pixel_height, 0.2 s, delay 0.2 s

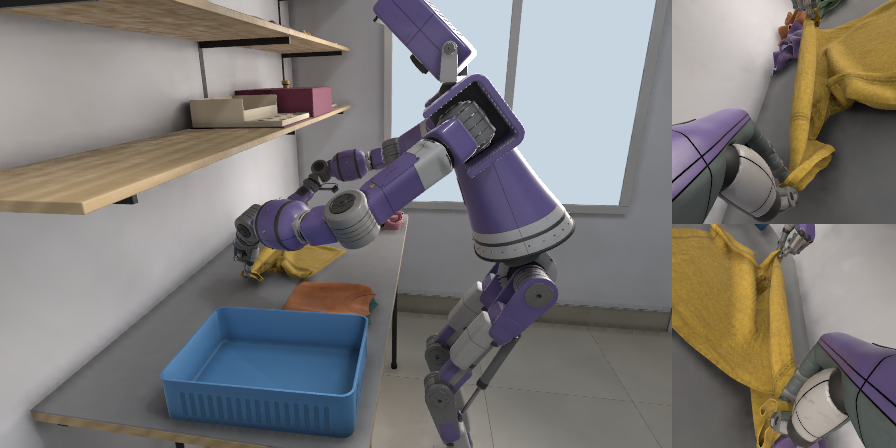R -176 504 1539, -36 93 8, -51 -12 -85, 0, tips 15 39 123, 16 55 124, 7 45 63, -10 43 56. L -268 505 1109, -21 98 5, 30 11 -95, 0, tips 15 -39 123, 16 -55 124, 7 -45 63, -10 -43 56. Base. Camera 569, -1 32 95, 100 3 0

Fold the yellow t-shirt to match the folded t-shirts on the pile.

R298228038499500494500t501513495i502488495m500500500r500499500 L253280039498500492500t501487495i502514494m500501501r500501501 B500500500
